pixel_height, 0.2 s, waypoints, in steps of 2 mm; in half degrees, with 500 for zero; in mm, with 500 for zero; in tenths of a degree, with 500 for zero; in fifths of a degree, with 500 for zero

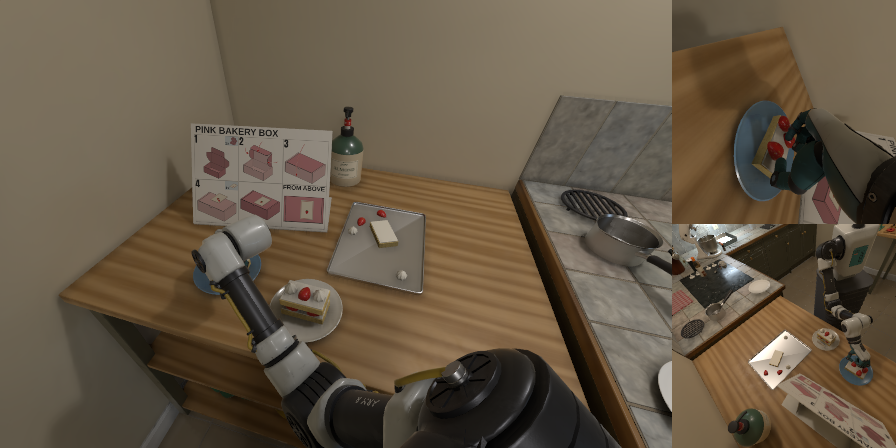R -251 546 497, 5 89 45, -98 -4 19, 17, tips 17 24 106, 17 70 108, 7 44 75, -10 41 66, -21 39 60. Base. Head -45 37. Camera 1446, 2 63 77, 100 -3 0

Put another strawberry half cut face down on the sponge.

R231254463500504503499t500500500i500500500m500500500r500500500l500500500 B500500500 E500500
